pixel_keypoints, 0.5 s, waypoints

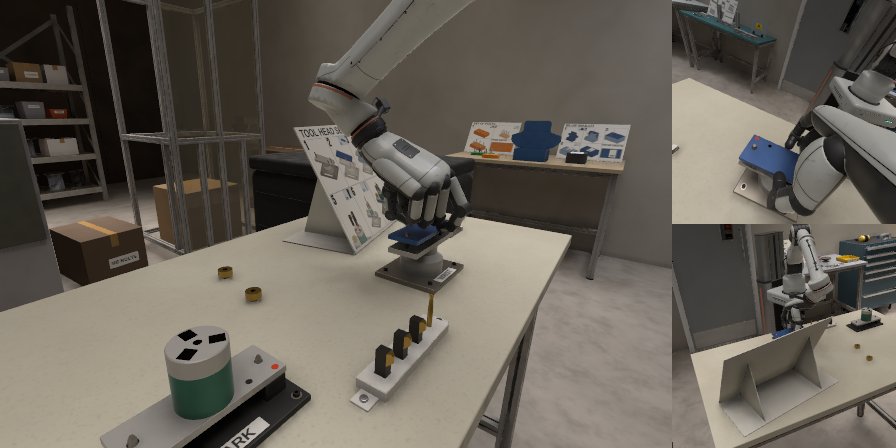R 165 9 670, 17 85 50, 78 19 -59, 29, tips 24 32 156, 24 101 157, 9 64 89, -14 62 80, -31 59 72. Base. Camera 296, 0 -95 -30

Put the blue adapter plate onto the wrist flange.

R582428505578512498594518511t502517494i503484494m500500501r499500500l501500500 B500500500
